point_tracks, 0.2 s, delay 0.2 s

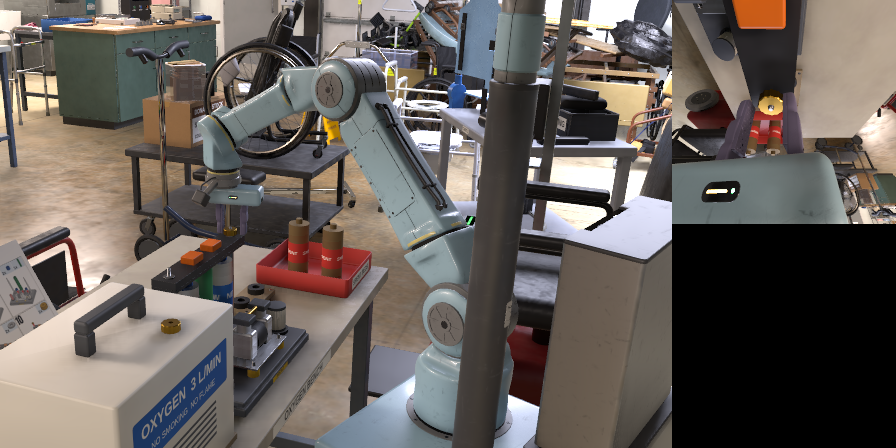R -226 5 1484, -4 95 32, -99 -7 9, 34. Base. Camera 735, 4 -95 -32
0: (222.2, 167.8, 1.445)
1: (236.1, 226.6, 1.481)
2: (209.6, 224.7, 1.486)
base: (0.000, 0.000, 0.000)

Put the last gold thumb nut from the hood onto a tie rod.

0: (219.4, 157.4, 1.416)
1: (233.8, 217.4, 1.454)
2: (206.4, 215.9, 1.455)
